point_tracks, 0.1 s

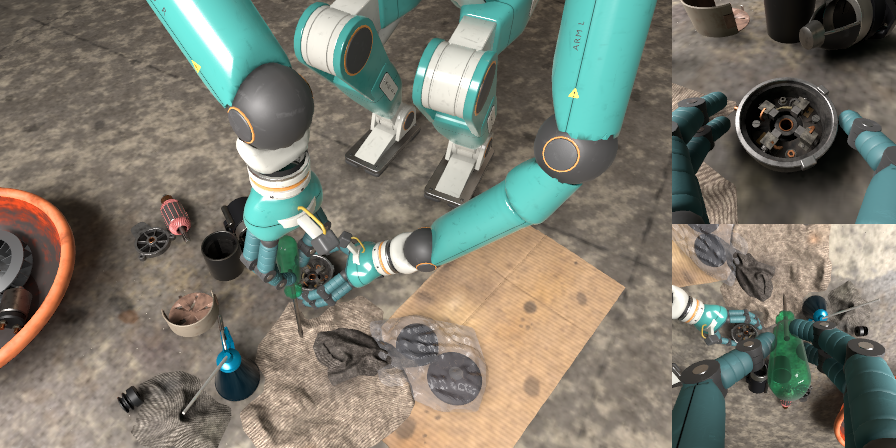R -53 48 618, 1 63 78, -75 52 -41, 13, tips 0 -15 145, 12 12 145, -12 18 146. L -43 95 977, -82 23 52, 21 -73 65, 95, tips 0 57 145, 12 -55 147, -12 -55 147. Camera 846, -4 -63 -78
0: (282.2, 196.2, 0.525)
1: (301.5, 255.6, 0.625)
2: (280.1, 270.5, 0.611)
3: (0.000, -0.015, 0.145)
4: (0.012, 0.012, 0.145)
5: (-0.012, 0.018, 0.146)
10: (366.4, 261.2, 0.914)
11: (319.6, 249.8, 1.014)
12: (305.1, 297.8, 0.939)
13: (0.000, 0.057, 0.145)
14: (0.012, -0.055, 0.147)
15: (-0.012, -0.055, 0.147)

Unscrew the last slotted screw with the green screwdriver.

0: (282.2, 196.0, 0.524)
1: (297.4, 258.3, 0.622)
2: (284.3, 267.4, 0.614)
3: (0.000, 0.013, 0.130)
4: (0.012, -0.007, 0.136)
5: (-0.012, -0.010, 0.132)
10: (366.2, 256.8, 0.908)
11: (319.3, 247.9, 1.009)
12: (304.4, 294.9, 0.930)
14: (0.012, -0.056, 0.147)
15: (-0.012, -0.056, 0.147)
